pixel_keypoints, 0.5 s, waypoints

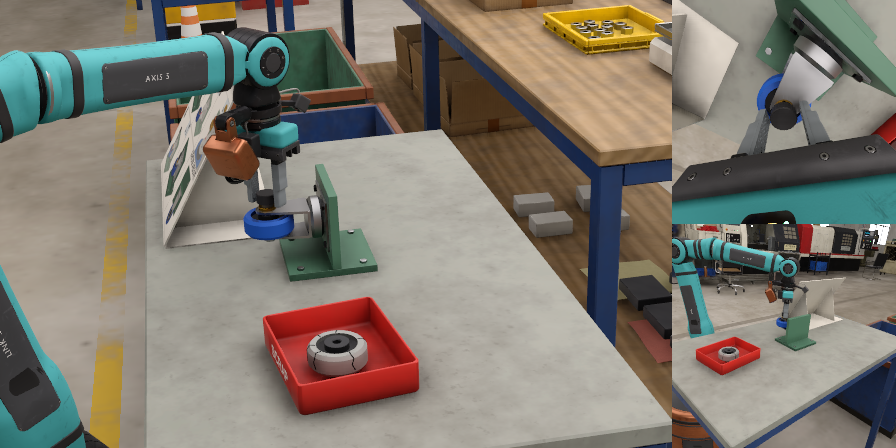R -109 -44 1769, 6 92 39, 84 17 -52, 41. Camera 763, -6 -92 -39

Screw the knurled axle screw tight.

R424349500412456494449456506
